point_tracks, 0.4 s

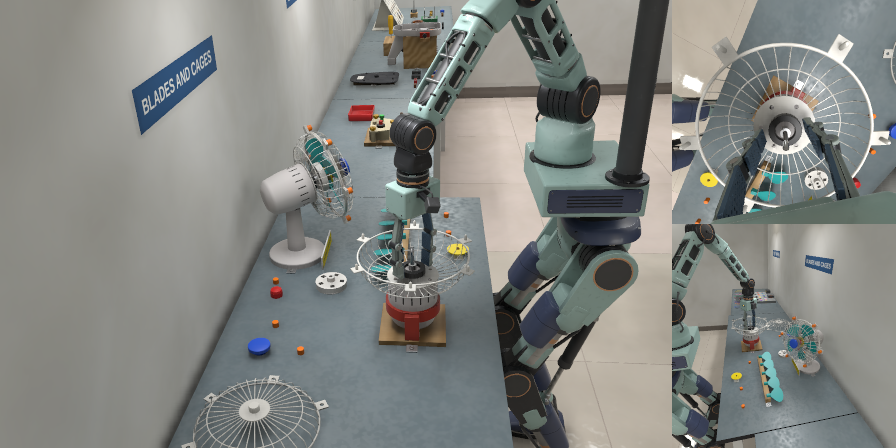R 160 79 1351, 5 89 46, -81 31 -50, 66. Base. Camera 863, -6 -89 -46
0: (411.9, 209.1, 1.296)
1: (427.1, 253.9, 1.373)
2: (396.1, 268.0, 1.330)
base: (0.000, 0.000, 0.000)

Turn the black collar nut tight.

0: (411.7, 209.2, 1.296)
1: (413.7, 255.6, 1.370)
2: (409.8, 266.8, 1.331)
